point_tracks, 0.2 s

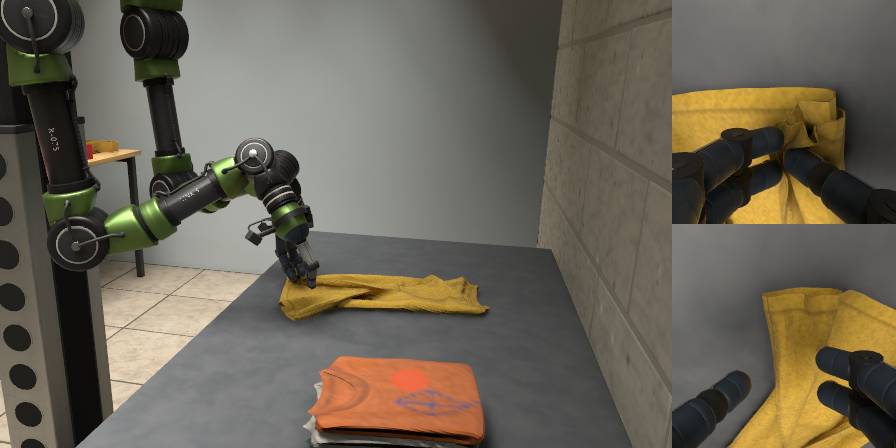R -63 100 1093, 20 89 41, -53 -25 81, 39, tips 0 -29 146, 12 28 147, -12 27 147. L -80 113 1265, 11 99 -8, 28 5 96, 0, tips 0 8 144, 12 -9 146, -12 -8 145. Base. Camera 1268, 1 -97 -26
0: (287.5, 219.4, 1.045)
1: (309.9, 280.0, 1.069)
2: (295.0, 270.2, 1.117)
3: (0.000, -0.029, 0.146)
4: (0.012, 0.028, 0.147)
5: (-0.012, 0.027, 0.147)
10: (293.6, 220.6, 1.275)
11: (300.9, 273.7, 1.274)
12: (297.8, 274.0, 1.255)
13: (0.000, 0.008, 0.144)
14: (0.012, -0.009, 0.146)
15: (-0.012, -0.008, 0.145)
base: (0.000, 0.000, 0.000)

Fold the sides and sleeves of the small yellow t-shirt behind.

0: (287.5, 219.4, 1.045)
1: (309.9, 280.0, 1.069)
2: (295.0, 270.1, 1.117)
3: (0.000, -0.028, 0.145)
4: (0.012, 0.027, 0.147)
10: (293.2, 220.2, 1.271)
11: (301.6, 273.4, 1.277)
12: (295.7, 273.7, 1.241)
13: (0.000, 0.018, 0.146)
14: (0.012, -0.017, 0.147)
15: (-0.012, -0.016, 0.147)
